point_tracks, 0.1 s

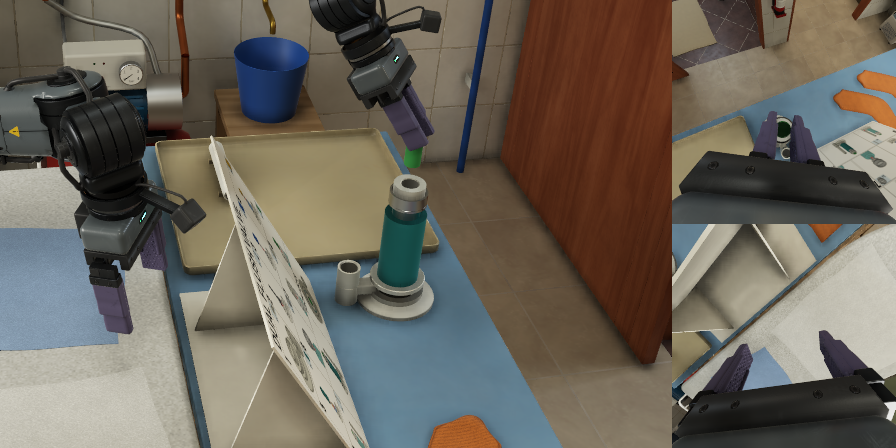R -221 73 1237, 5 77 63, -25 62 -74, 94. L 110 -120 1496, 49 80 34, -32 53 -79, 21. Base. Camera 1030, 8 -81 -58
0: (117.4, 203.9, 1.161)
1: (154.5, 255.5, 1.280)
2: (115.7, 324.3, 1.195)
10: (374.5, 56.7, 1.456)
11: (413.4, 140.4, 1.480)
12: (421.4, 126.1, 1.512)
base: (0.000, 0.000, 0.000)

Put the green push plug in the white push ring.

0: (116.9, 204.0, 1.162)
1: (154.1, 255.4, 1.280)
2: (115.2, 324.3, 1.196)
10: (374.2, 68.7, 1.461)
11: (414.8, 148.6, 1.492)
12: (419.2, 141.2, 1.509)
